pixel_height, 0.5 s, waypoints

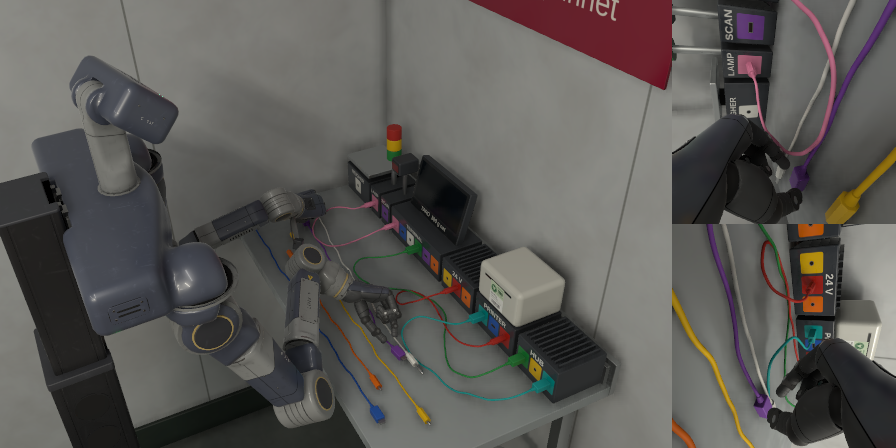R 64 1052 1096, 38 71 -60, 85 -2 52, 5, tips 15 32 125, 15 61 126, 6 44 74, -10 41 66, -21 39 59. L -131 1067 1572, -27 71 65, -92 1 -40, 12, tips 15 -28 124, 15 -66 125, 6 -44 74, -10 -40 66, -22 -39 60. Base. Camera 1091, -3 57 82, 100 5 0

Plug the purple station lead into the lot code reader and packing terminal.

R390342013500500500499t500500500i499500500m500500500r500500500l500500500 L307224012500500500501t500500500i500499500m500500500r500500500l501500500 B500500500
